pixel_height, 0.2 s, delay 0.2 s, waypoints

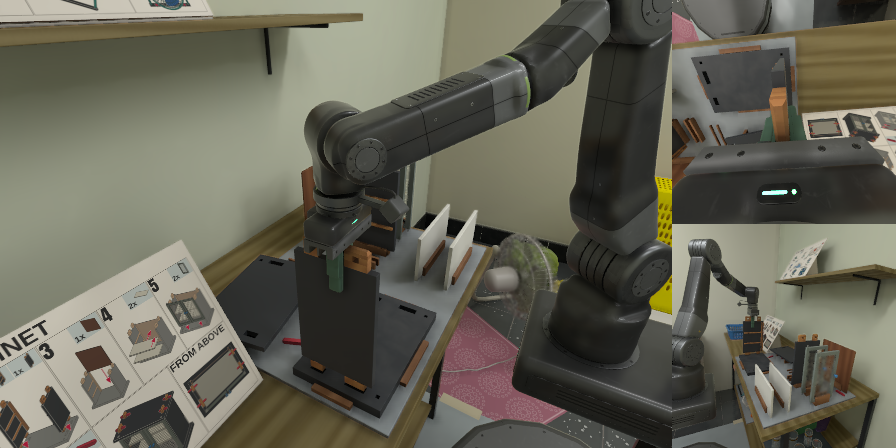R 0 365 495, 0 100 0, -52 0 -85, 12. Base. Camera 614, -1 48 88, 100 2 0

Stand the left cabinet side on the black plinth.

R339291225500499500488 B499500500
